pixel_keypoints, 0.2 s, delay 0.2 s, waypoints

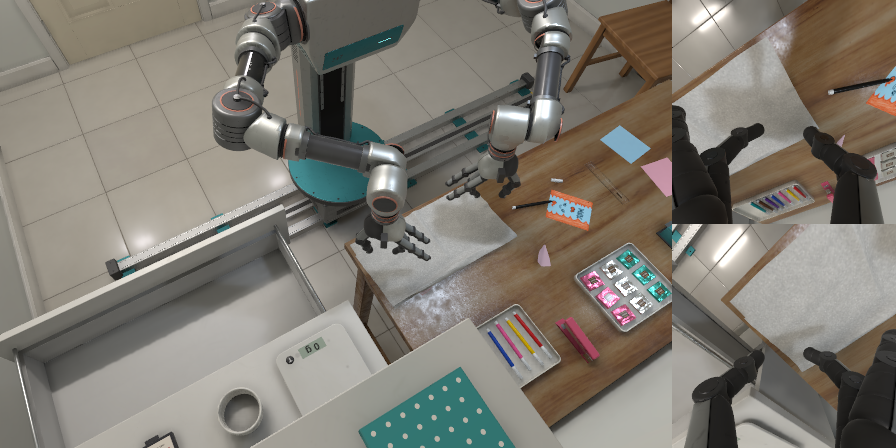R 112 60 1123, 5 55 84, 100 5 -9, 45, tips 0 -32 145, 23 102 129, 0 30 147, -23 103 129. L 395 -80 1202, 9 58 81, 99 1 -12, 45, tips 0 32 145, 23 -103 129, 0 -31 146, -23 -103 129. Base. Camera 1857, 1 -49 -87

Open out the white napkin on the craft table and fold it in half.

R543483516528526512551519522t500500500i500499500m500501500r500499500 L652397513656437520630446511t500500500i500499499m500500500r500501500 B500500500
